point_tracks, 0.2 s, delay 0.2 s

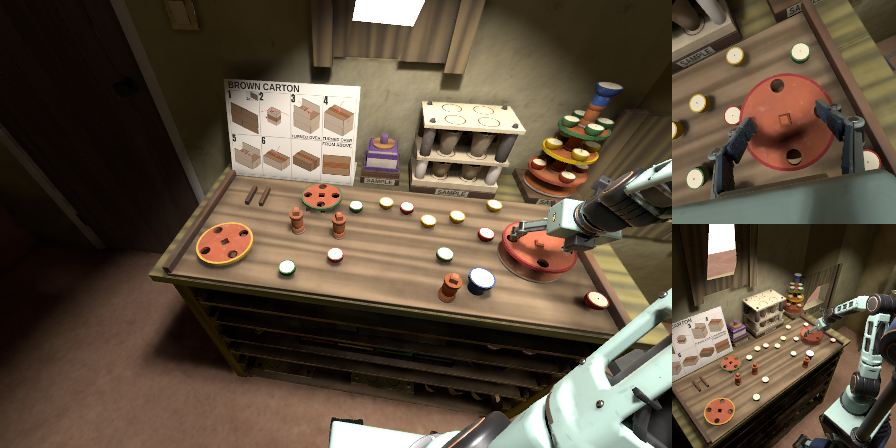R 489 39 697, 16 28 95, 95 22 -22, 105. Base. Head 8 45. Camera 607, 0 -71 -71
0: (571.3, 226.0, 0.583)
1: (512.2, 233.5, 0.711)
2: (570.2, 245.5, 0.683)
base: (0.000, 0.000, 0.000)
head: (0.136, 0.786)

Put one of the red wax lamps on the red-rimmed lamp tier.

0: (574.9, 220.5, 0.574)
1: (514.7, 229.2, 0.702)
2: (573.8, 242.4, 0.672)
head: (0.137, 0.788)
